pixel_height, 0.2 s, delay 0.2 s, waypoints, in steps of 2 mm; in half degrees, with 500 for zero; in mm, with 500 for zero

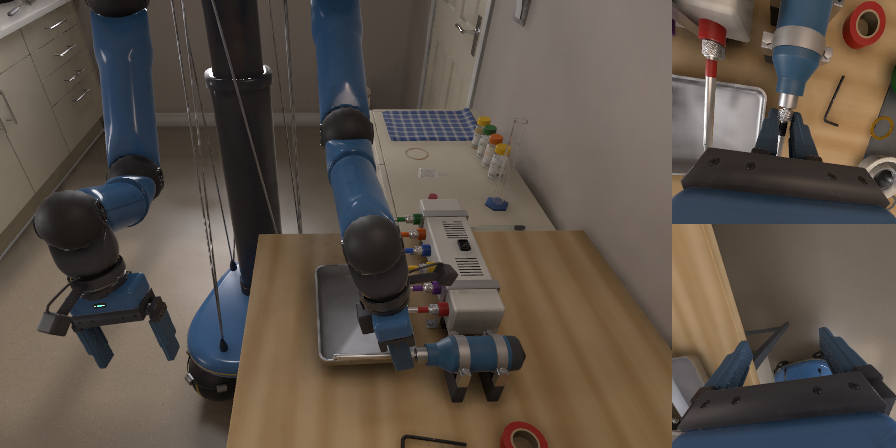R -285 565 400, 18 97 -18, -98 18 -2, 94. L 109 586 414, 26 96 -5, 4 -6 -100, 19. Camera 1520, 1 62 78, 100 -1 0

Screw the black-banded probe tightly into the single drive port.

R137351478 L401353467460500498508
